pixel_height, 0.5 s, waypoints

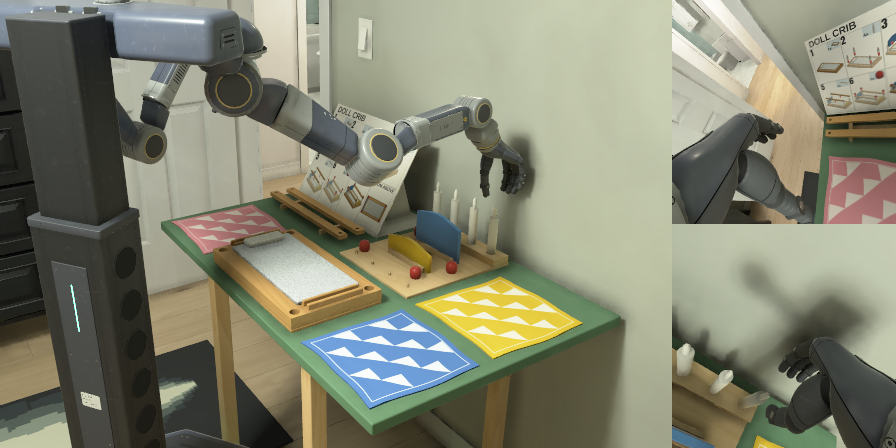R 381 587 1573, -1 100 0, 84 1 54, 46, tips 15 16 124, 21 77 126, 4 77 126, -12 78 122, -28 80 109. L -297 446 1865, 0 100 2, -37 2 -93, 96, tips 15 12 123, 21 -106 124, 4 -106 125, -13 -107 122, -28 -104 102. Base. Camera 783, 0 40 92, 100 0 0

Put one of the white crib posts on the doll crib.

R494195177500500500501t500500500i500500500m500500500r500500500l500500500 L225102336 B500500500
